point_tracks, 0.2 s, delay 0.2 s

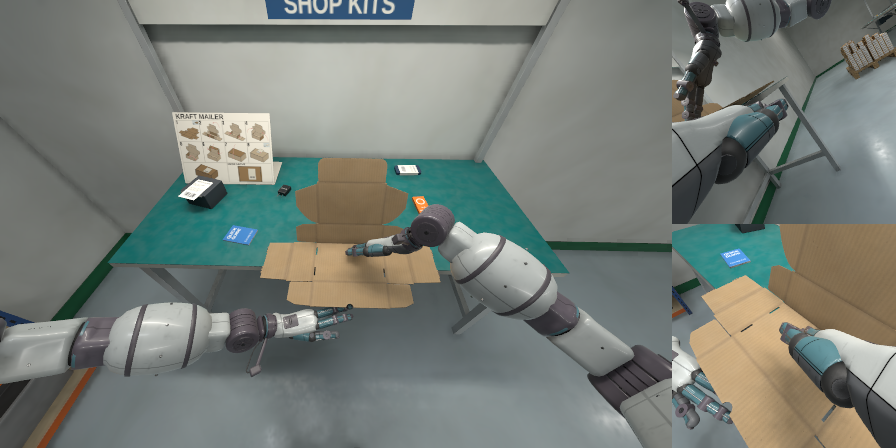R 106 165 677, -22 93 29, -47 -37 80, 36, tips 73 128 92, 37 177 120, 11 191 124. L -52 347 735, 43 49 76, -85 51 15, 35, tips 72 -128 92, 37 -177 119, 6 -189 126. Base. Head 0 48. Camera 1454, 0 -67 -74
0: (381.4, 241.7, 0.642)
1: (375.8, 282.9, 0.655)
2: (364.8, 272.5, 0.699)
3: (0.073, 0.128, 0.092)
4: (0.037, 0.177, 0.120)
5: (0.011, 0.191, 0.124)
10: (299.1, 323.4, 0.643)
11: (312.3, 332.3, 0.739)
12: (326.3, 325.0, 0.731)
13: (0.072, -0.128, 0.092)
14: (0.037, -0.177, 0.119)
15: (0.006, -0.189, 0.126)
base: (0.000, 0.000, 0.000)
head: (0.000, 0.836)

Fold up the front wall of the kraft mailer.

0: (379.0, 243.8, 0.663)
1: (374.1, 284.0, 0.669)
2: (366.2, 277.6, 0.704)
3: (0.073, 0.128, 0.091)
5: (-0.009, 0.181, 0.133)
10: (296.1, 312.8, 0.598)
11: (308.5, 324.7, 0.693)
12: (323.8, 317.2, 0.686)
15: (0.006, -0.190, 0.126)
head: (0.000, 0.834)
